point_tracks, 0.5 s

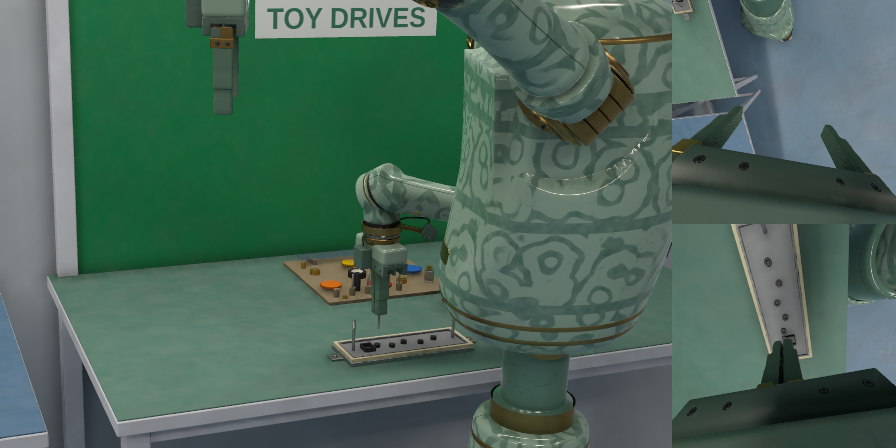R 75 143 1937, -2 96 28, 40 26 -88, 2. L -126 -149 1292, -3 96 27, 4 27 -96, 110. Base. Camera 1550, 3 -96 -27
0: (380.4, 239.5, 1.903)
1: (375.6, 303.7, 1.946)
2: (381.2, 307.9, 1.927)
10: (225.4, -12.4, 1.259)
11: (222.1, 103.3, 1.230)
12: (228.7, 84.8, 1.355)
base: (0.000, 0.000, 0.000)

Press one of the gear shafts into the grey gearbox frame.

0: (379.4, 249.2, 1.908)
1: (374.8, 313.3, 1.950)
2: (379.9, 317.2, 1.933)
10: (225.4, -12.6, 1.259)
11: (222.1, 103.1, 1.230)
12: (228.6, 84.6, 1.354)
